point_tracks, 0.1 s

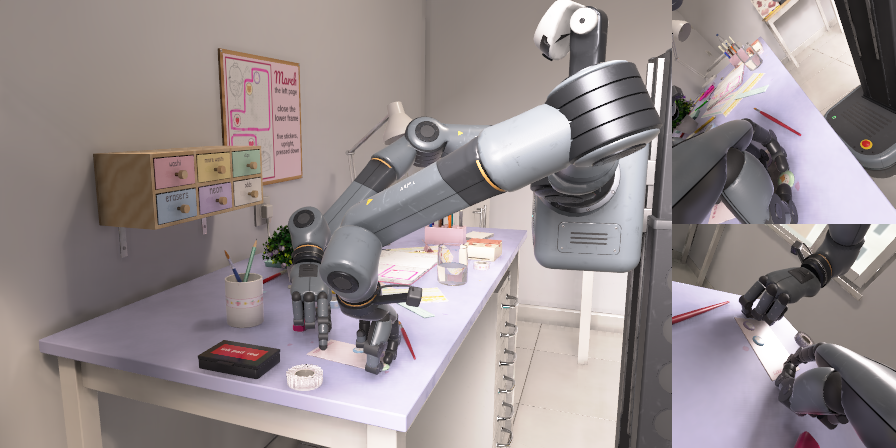R -34 204 1018, 2 100 1, -1 1 -100, 0, tips 35 77 95, 29 110 120, 6 40 65, -13 38 59. L 70 226 885, 1 99 17, -32 17 -93, 5, tips 17 -30 107, 25 -59 109, 6 -44 70, -13 -40 63. Base. Camera 376, -2 -98 -17
0: (315.0, 269.3, 1.016)
1: (316.7, 334.3, 1.028)
2: (316.2, 336.7, 1.008)
3: (0.035, 0.077, 0.095)
4: (0.029, 0.110, 0.120)
5: (0.006, 0.040, 0.065)
6: (-0.013, 0.038, 0.059)
10: (380.0, 293.0, 0.864)
11: (377.7, 369.7, 0.873)
12: (381.6, 363.4, 0.896)
13: (0.017, -0.030, 0.107)
14: (0.025, -0.059, 0.109)
15: (0.006, -0.044, 0.070)
16: (-0.013, -0.040, 0.063)
base: (0.000, 0.000, 0.000)

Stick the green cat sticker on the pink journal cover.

0: (315.3, 272.2, 1.016)
1: (317.0, 336.7, 1.030)
2: (316.5, 339.4, 1.010)
4: (0.028, 0.101, 0.124)
10: (379.8, 289.4, 0.863)
11: (378.0, 365.7, 0.874)
12: (381.2, 360.4, 0.893)
13: (0.017, -0.033, 0.106)
14: (0.024, -0.057, 0.107)
15: (0.006, -0.044, 0.069)
16: (-0.013, -0.041, 0.061)
